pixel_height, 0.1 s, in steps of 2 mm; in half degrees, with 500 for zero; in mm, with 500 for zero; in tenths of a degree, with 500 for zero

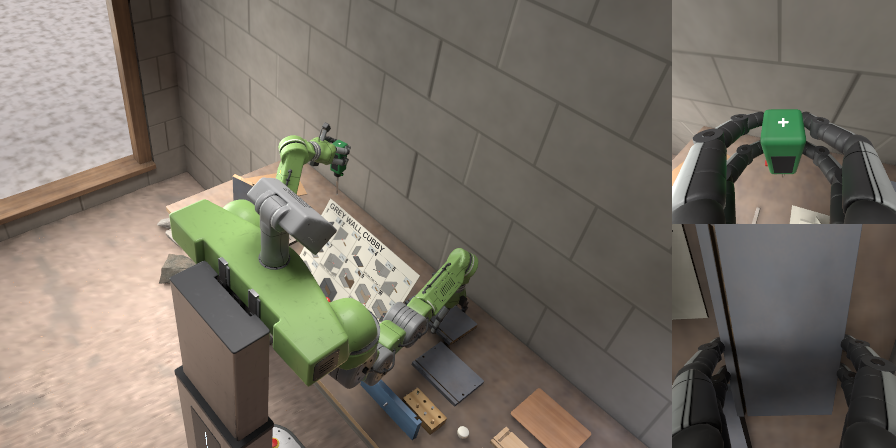R 487 1511 1235, 1 100 0, 79 -1 62, 123, tips 19 -71 147, 18 68 147, -18 68 147, -18 -71 147. L 107 1128 1585, 57 43 70, 78 0 -63, 35, tips 19 24 146, 18 -27 145, -18 -26 145, -18 25 146. Base. Camera 2340, 6 67 74, 100 -8 0

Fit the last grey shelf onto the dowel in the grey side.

R450312432500500500485t500546503i500431494m500432495r500571497 L338149606500500500485t501463481i498550471m499551466r498451471 B500500500
